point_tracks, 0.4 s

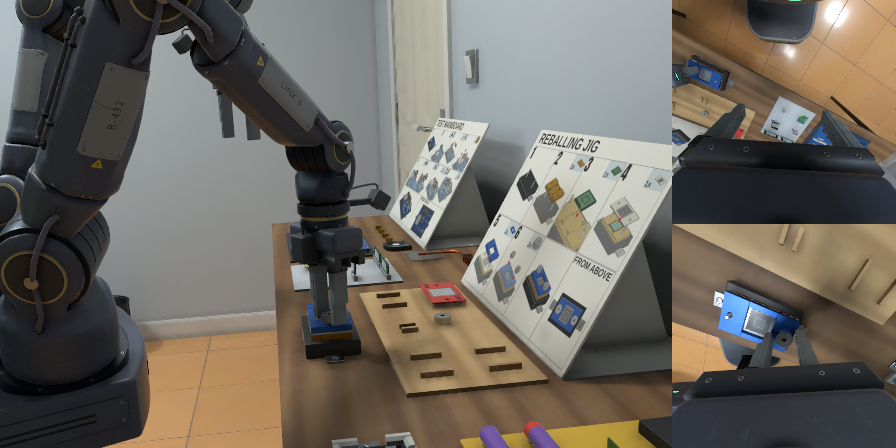R -8 119 906, 6 98 19, 56 13 -82, 32. L -161 -155 1123, 6 98 19, -48 -14 87, 110. Camera 349, -6 -98 -19
0: (323.7, 224.3, 0.883)
1: (318.6, 306.5, 0.927)
2: (339.8, 315.5, 0.884)
10: (233.1, 57.5, 1.099)
11: (226.2, 129.8, 1.179)
12: (253.6, 131.7, 1.066)

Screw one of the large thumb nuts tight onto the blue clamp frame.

0: (323.6, 224.9, 0.883)
1: (323.7, 310.1, 0.912)
2: (334.2, 312.8, 0.898)
10: (233.1, 57.5, 1.099)
11: (226.3, 129.9, 1.179)
12: (253.7, 131.7, 1.066)
